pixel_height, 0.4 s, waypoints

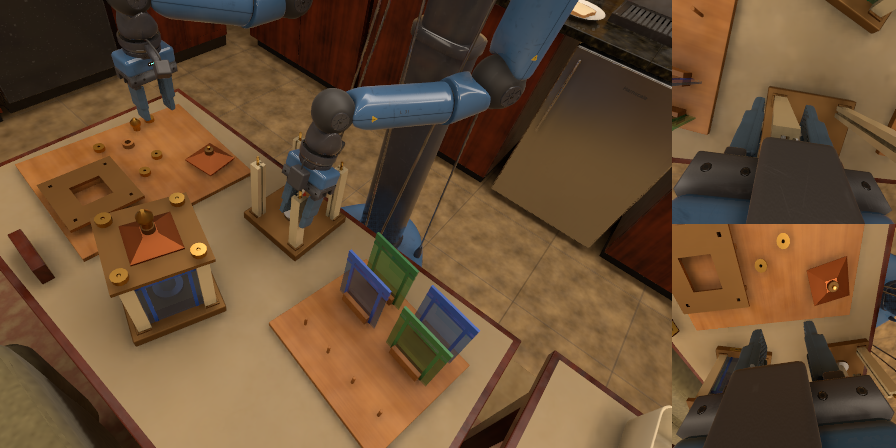R -291 543 707, 0 100 0, 66 0 75, 45. L 5 636 539, -21 95 -23, -74 0 67, 44. Base. Camera 765, 10 77 63, 99 -13 0

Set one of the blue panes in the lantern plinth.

R155106222 L302185213501497500500 B500500500
